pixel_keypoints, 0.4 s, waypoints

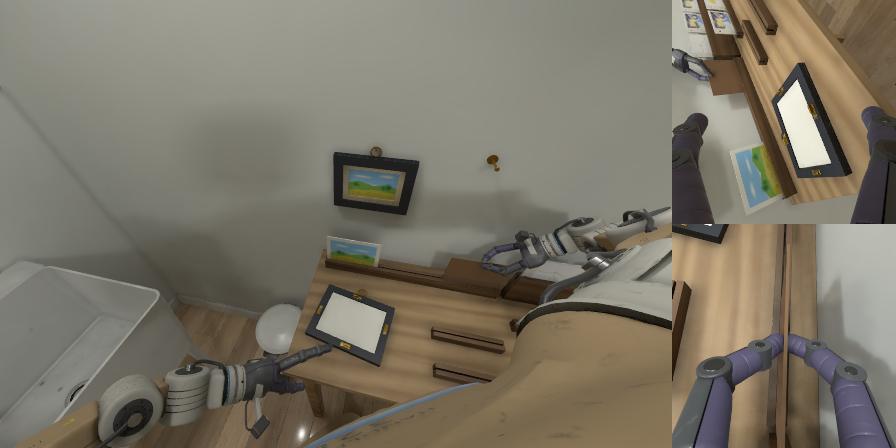R 444 120 730, -64 40 66, 21 -73 65, 0, tips 0 -6 145, 0 7 146. L -52 312 532, 82 15 55, -43 80 41, 126, tips 0 75 146, 0 -74 147. Base. Head -31 43. Camera 740, 0 -72 -69

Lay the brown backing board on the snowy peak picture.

R702525447653551454652542454t500519489i500472482 L420730499 E500500
